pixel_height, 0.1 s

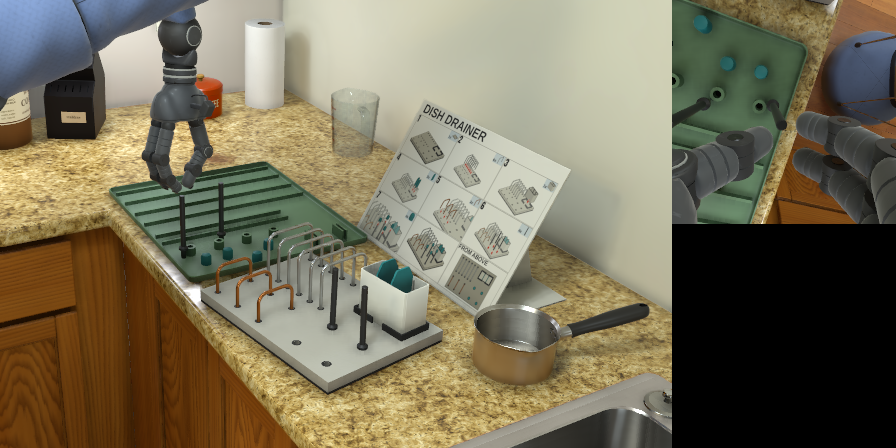R -261 674 1596, -1 99 -16, -69 -12 -71, 16, tips 0 -20 176, 15 18 178, -15 18 178. Base. Camera 839, 2 43 90, 100 -4 0

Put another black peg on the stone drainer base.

R178179163500500500501t500500500i500500500m500500500 B500500500
